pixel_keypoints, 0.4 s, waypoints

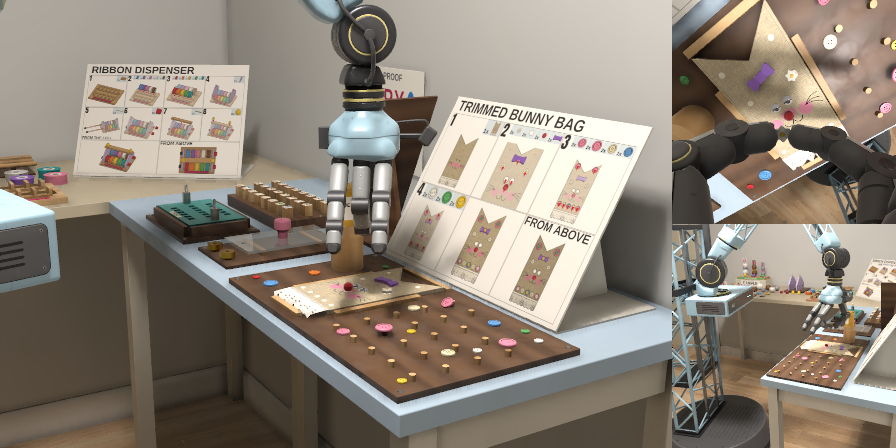R 43 10 1258, 2 98 20, -14 20 -97, 8, tips 0 -18 157, 30 117 163, 0 14 160, -30 116 164. Base. Camera 426, 0 -97 -26

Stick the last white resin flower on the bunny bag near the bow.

R528441537532556534521560543t500500499m500499499r500500500 B500500500
